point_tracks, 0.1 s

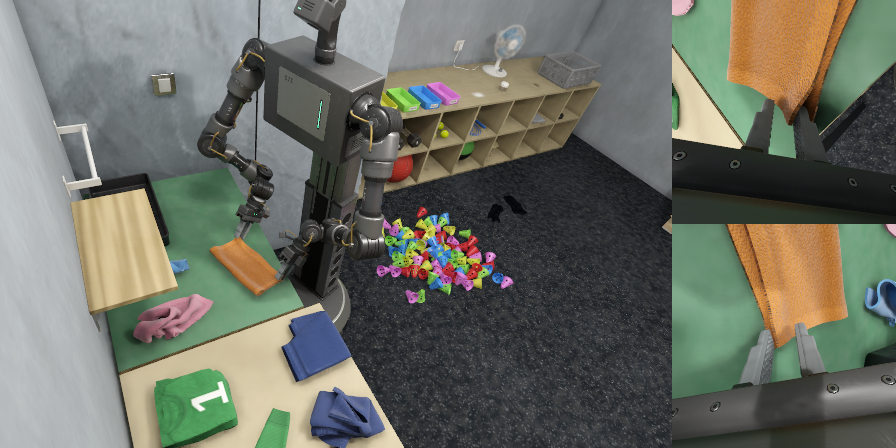R -386 46 1708, -45 89 9, -43 -12 -89, 25. L -207 196 1595, -55 82 15, 43 13 89, 22. Base. Camera 2058, 15 -71 -69
0: (251.8, 207.7, 1.697)
1: (242.5, 234.9, 1.728)
2: (235.5, 233.8, 1.688)
10: (297.1, 249.4, 1.576)
11: (282.9, 275.3, 1.613)
12: (276.7, 275.2, 1.576)
base: (0.000, 0.000, 0.000)

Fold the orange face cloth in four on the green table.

0: (254.5, 205.4, 1.703)
1: (245.5, 232.6, 1.736)
2: (238.0, 231.4, 1.693)
10: (299.9, 246.9, 1.582)
11: (286.1, 272.9, 1.621)
12: (279.2, 272.6, 1.579)
